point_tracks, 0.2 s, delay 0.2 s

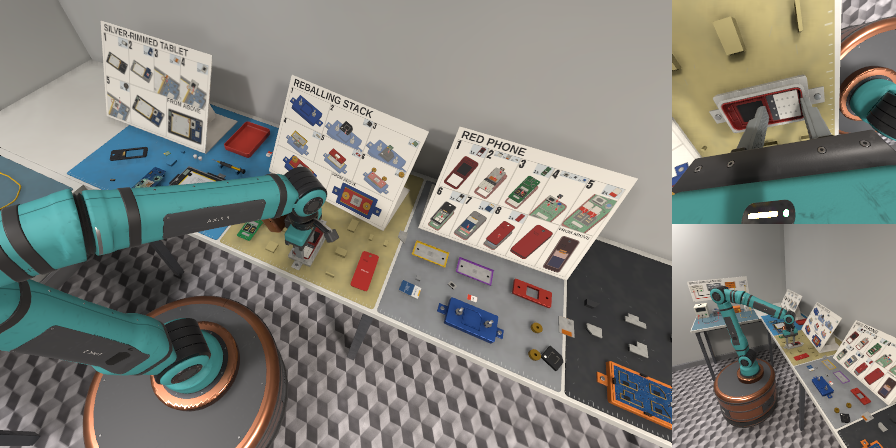R -84 59 865, -6 57 82, -41 74 -54, 46. Camera 780, 6 -57 -82
0: (302.7, 219.1, 0.766)
1: (309.4, 235.6, 0.882)
2: (298.1, 254.6, 0.847)

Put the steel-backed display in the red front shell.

0: (312.7, 213.1, 0.733)
1: (319.0, 229.6, 0.852)
2: (306.1, 252.0, 0.812)
